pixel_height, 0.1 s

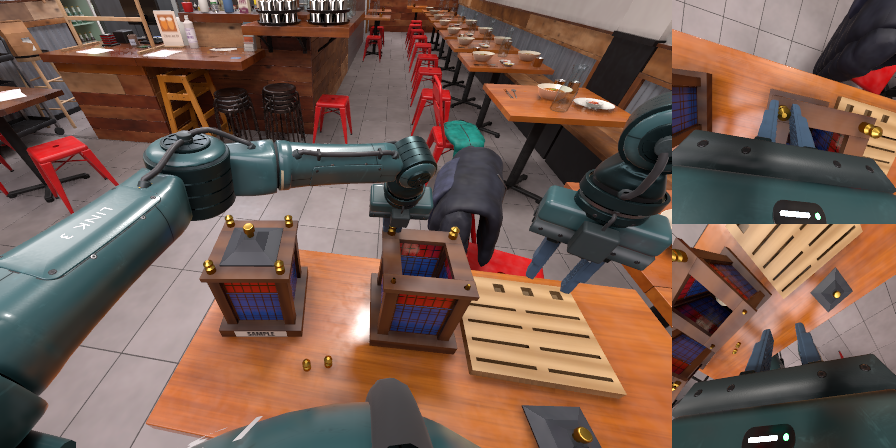R 302 312 242, 0 100 1, 81 0 -58, 32. L 124 405 451, 4 94 35, 99 -1 -10, 17. Base. Camera 635, 0 66 75, 100 0 0

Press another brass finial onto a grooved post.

R550274323500500500500 L391226229498500500483 B500500500
